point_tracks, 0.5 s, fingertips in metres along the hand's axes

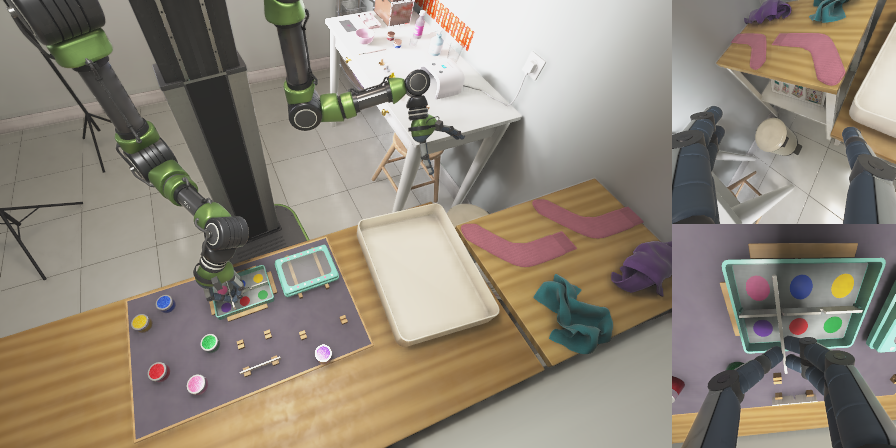R -284 196 912, 12 67 74, 90 -38 21, 0, tips 0 -8 144, 12 7 147, -12 7 146. L 351 -230 1095, 70 60 39, -63 77 -6, 126, tips 0 75 145, 12 -74 147, -12 -74 147. Base. Camera 1751, 3 -55 -84
0: (212.6, 270.6, 0.824)
1: (226.0, 297.3, 0.910)
2: (233.1, 294.1, 0.914)
3 thumb: (0.000, -0.008, 0.144)
4 index: (0.012, 0.007, 0.147)
5 middle: (-0.012, 0.007, 0.146)
10: (421.4, 125.5, 1.048)
11: (429.6, 169.1, 1.090)
12: (457.4, 134.9, 1.099)
13 thumb: (0.000, 0.075, 0.145)
14 index: (0.012, -0.074, 0.147)
15 middle: (-0.012, -0.074, 0.147)
base: (0.000, 0.000, 0.000)

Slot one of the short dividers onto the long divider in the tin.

0: (213.3, 271.1, 0.838)
1: (226.1, 297.6, 0.924)
2: (233.3, 294.8, 0.927)
3 thumb: (0.000, 0.000, 0.141)
4 index: (0.012, 0.000, 0.144)
5 middle: (-0.012, 0.001, 0.144)
